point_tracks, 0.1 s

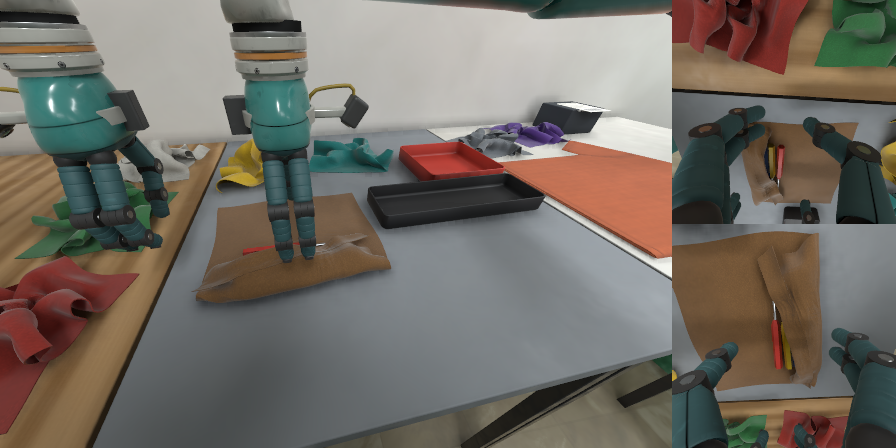R -52 -12 297, 1 79 61, 19 60 -78, 104, tips 0 -61 146, 12 60 147, -12 60 147. L -216 -4 279, 0 79 61, -21 -60 78, 42, tips 0 30 145, 12 -29 147, -12 -29 147. Base. Head -12 38. Camera 248, 0 -79 -61
0: (278.2, 108.4, 0.223)
1: (290.4, 189.1, 0.345)
2: (296.0, 247.6, 0.249)
3: (0.000, -0.061, 0.146)
4: (0.012, 0.060, 0.147)
5: (-0.012, 0.060, 0.147)
10: (82.0, 107.8, 0.206)
11: (158.3, 205.5, 0.303)
12: (137.1, 237.0, 0.255)
13: (0.000, 0.030, 0.145)
14: (0.012, -0.029, 0.147)
15: (-0.012, -0.029, 0.147)
base: (0.000, 0.000, 0.000)
head: (-0.211, 0.661)

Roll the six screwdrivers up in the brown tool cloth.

0: (271.5, 115.8, 0.221)
1: (286.1, 194.5, 0.342)
2: (290.2, 256.0, 0.246)
4: (0.012, 0.060, 0.146)
10: (71.2, 110.7, 0.202)
11: (151.9, 208.7, 0.299)
12: (129.0, 241.4, 0.251)
